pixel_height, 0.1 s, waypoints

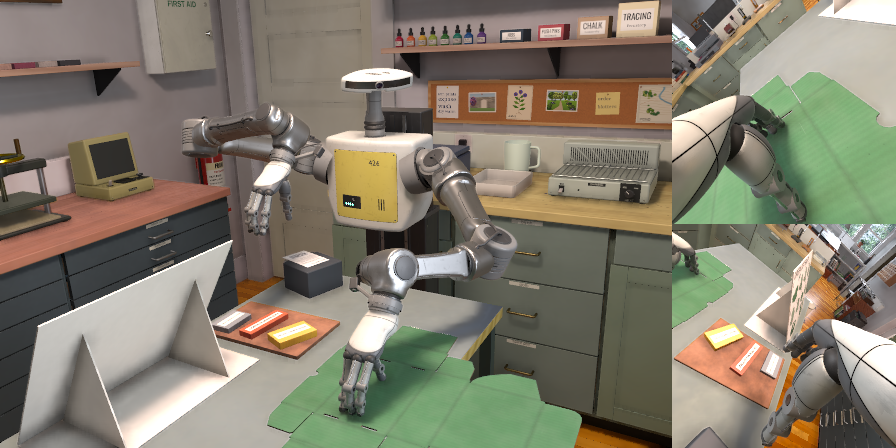R -168 415 1374, 0 100 0, -54 0 -84, 104, tips 9 -10 133, 25 112 135, 7 113 135, -11 113 131. L 20 621 956, -1 100 -3, 51 2 86, 104, tips 9 10 133, 25 -112 135, 6 -112 135, -11 -113 131. Base. Camera 637, -1 30 96, 100 5 0

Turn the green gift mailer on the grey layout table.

R275222223500500500500 L365387012501500500500t500500500m500498501 B500500500
